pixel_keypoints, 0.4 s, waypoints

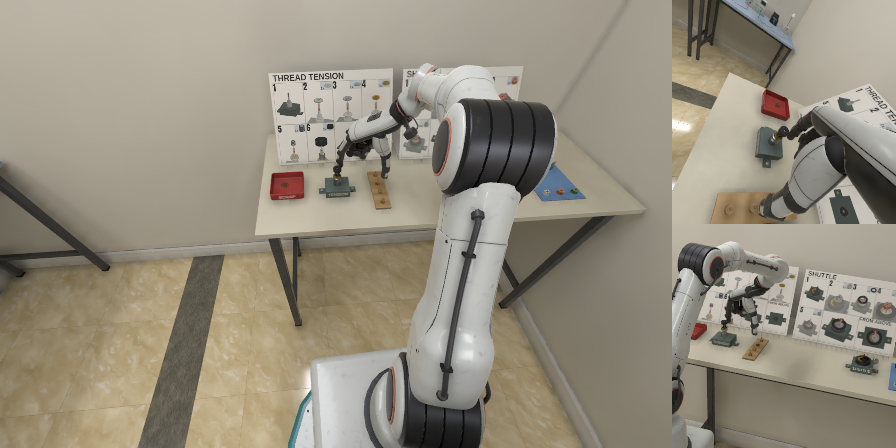R 82 -172 849, -1 63 78, -95 -25 20, 82, tips 21 -2 177, 19 141 176, 9 61 105, -14 58 94, -31 55 85. Camera 642, 0 -64 -77

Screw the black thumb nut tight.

R524377467536433470507424469t500500500i502492502m500500500r500500500l501500499
